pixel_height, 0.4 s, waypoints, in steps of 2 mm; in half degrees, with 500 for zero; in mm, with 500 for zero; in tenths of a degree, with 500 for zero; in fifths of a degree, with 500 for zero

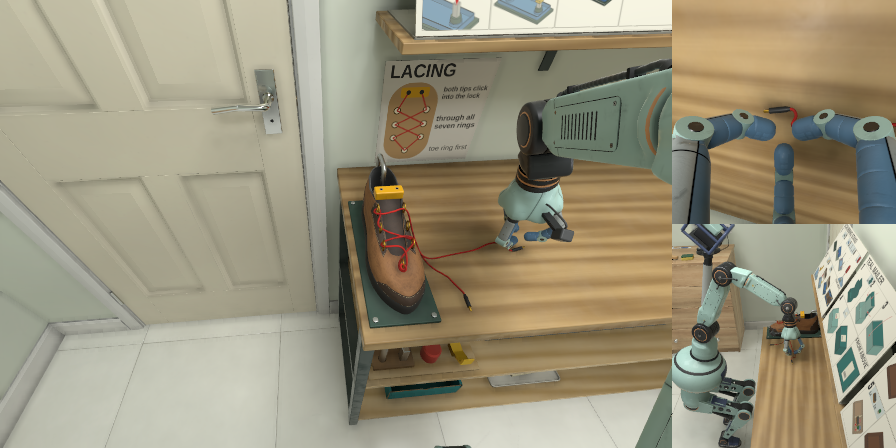R 361 443 394, 24 97 4, -88 20 43, 17, tips 0 -17 133, 14 8 133, -15 8 132. Base. Head -5 46. Camera 1305, 0 72 70, 100 0 0

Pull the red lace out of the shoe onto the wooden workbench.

R519236434487442476501t500500500i499500500m501500500 B500500500 E499500
